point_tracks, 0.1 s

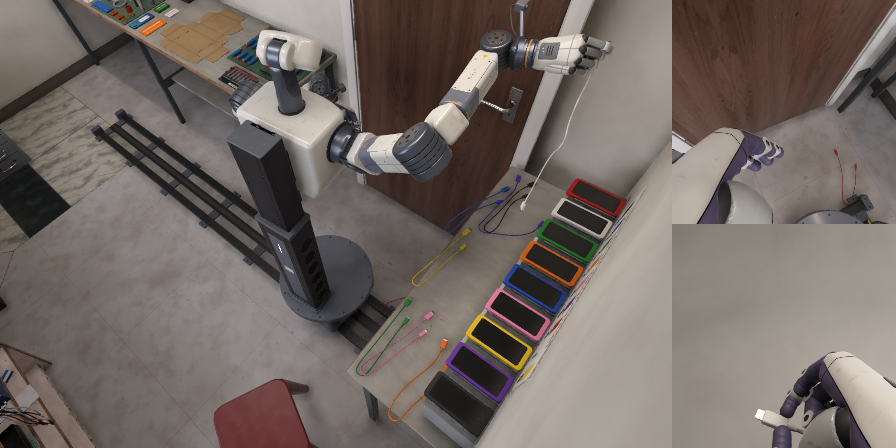R 574 -361 905, 98 13 15, 11 25 -96, 2, tips 17 34 106, 18 57 108, 6 44 65, -10 43 58, -21 41 52. L 49 -368 1714, 13 96 26, -72 27 -64, 96, tips 15 12 123, 21 -106 124, 4 -106 125, -13 -107 122, -28 -104 102. Base. Camera 2104, -10 -54 -84
0: (553.7, 42.5, 0.887)
1: (601.1, 53.9, 0.915)
2: (608.5, 52.5, 0.894)
3: (0.017, 0.034, 0.106)
4: (0.018, 0.057, 0.108)
5: (0.006, 0.044, 0.065)
6: (-0.010, 0.043, 0.058)
7: (-0.021, 0.041, 0.052)
10: (343.4, 101.1, 1.683)
11: (336.9, 133.8, 1.677)
12: (357.1, 129.9, 1.751)
13: (0.015, 0.012, 0.123)
14: (0.021, -0.106, 0.124)
15: (0.004, -0.106, 0.125)
16: (-0.013, -0.107, 0.122)
17: (-0.028, -0.104, 0.102)
base: (0.000, 0.000, 0.000)

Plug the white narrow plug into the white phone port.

0: (554.1, 42.8, 0.888)
1: (601.5, 54.1, 0.916)
2: (608.3, 52.8, 0.897)
3: (0.017, 0.037, 0.104)
4: (0.019, 0.052, 0.105)
5: (0.006, 0.044, 0.064)
10: (343.6, 101.0, 1.683)
11: (337.1, 133.7, 1.677)
12: (357.4, 129.8, 1.751)
base: (0.000, 0.000, 0.001)
